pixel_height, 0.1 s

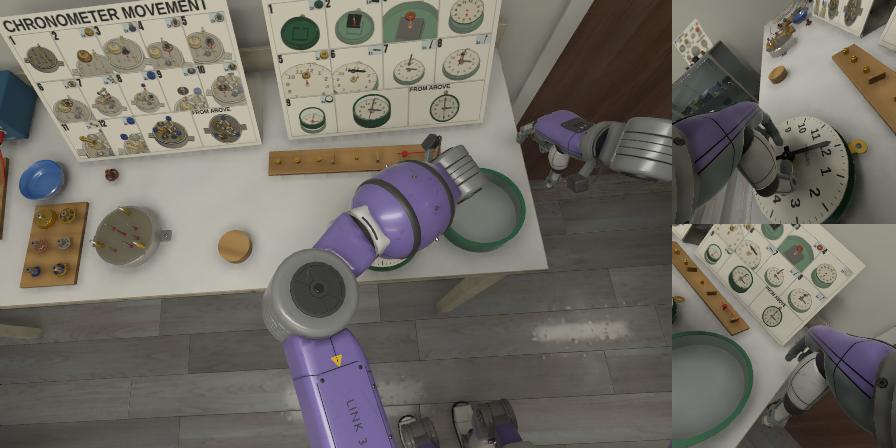R 305 674 344, 0 100 0, -36 0 93, 56, tips 15 -2 125, 15 95 125, 6 44 74, -10 40 66. L 27 739 242, 1 100 0, 96 -1 26, 14, tips 18 -26 107, 18 -67 108, 7 -44 73, -10 -40 65. Base. Camera 777, -7 94 32, 100 8 0

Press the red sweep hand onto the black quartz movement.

R534159102500500500499i500501500m500500499r500500500 L382217065500512500500t500501500i500500500m500500500r500500501
